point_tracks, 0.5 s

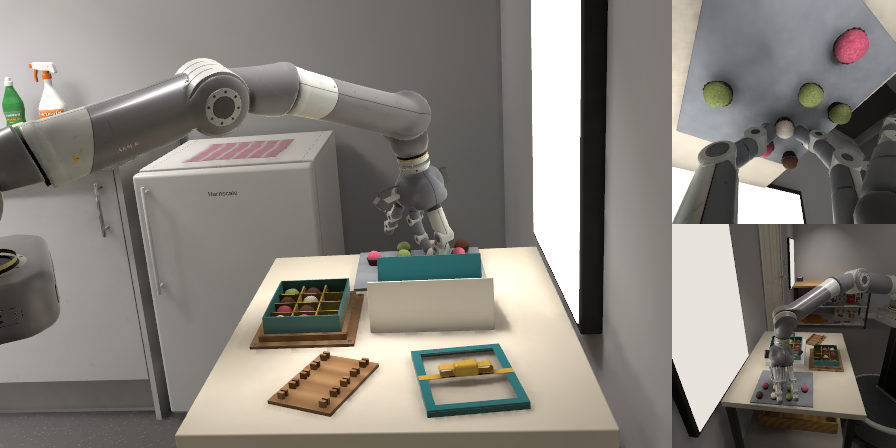R 195 45 1493, 25 87 42, -42 -29 86, 22, tips 0 -23 177, 30 124 157, 0 23 179, -30 121 161. Base. Camera 515, -9 -96 -28
0: (419.8, 192.4, 1.443)
1: (437.3, 248.9, 1.475)
2: (426.1, 242.3, 1.511)
3: (0.000, -0.023, 0.177)
4: (0.030, 0.124, 0.157)
5: (0.000, 0.023, 0.179)
6: (-0.030, 0.121, 0.161)
base: (0.000, 0.000, 0.000)

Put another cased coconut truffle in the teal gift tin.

0: (418.3, 183.0, 1.436)
1: (433.8, 238.9, 1.474)
2: (426.9, 234.8, 1.497)
3: (0.000, -0.018, 0.174)
4: (0.030, 0.115, 0.165)
5: (0.000, 0.015, 0.176)
6: (-0.030, 0.117, 0.164)
